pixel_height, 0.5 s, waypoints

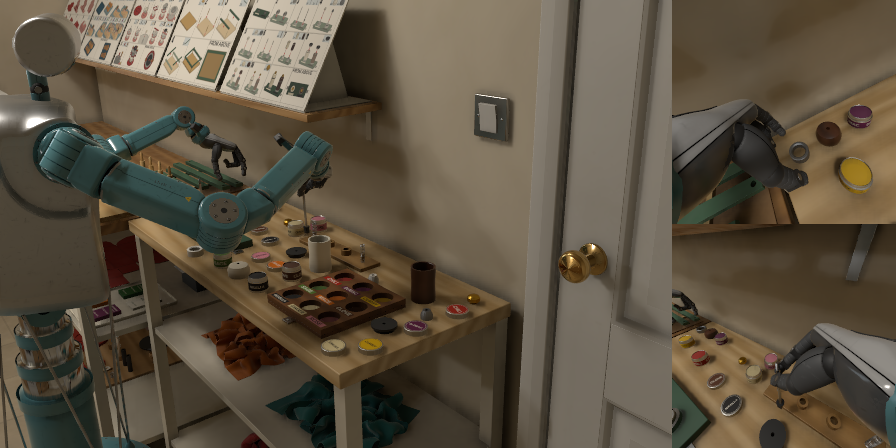R -97 498 1630, -47 77 43, 66 -1 75, 0, tips 15 38 124, 16 55 126, 6 43 68. L -344 573 2080, 21 92 -33, -83 -1 -55, 42, tips 15 -7 124, 15 -86 125, 6 -43 74. Base. Camera 656, -1 34 94, 100 4 0

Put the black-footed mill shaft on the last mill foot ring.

R254184168501501501500t500506498i501494498m500500499 L231173083500500500499t500500500i500500500m500500500
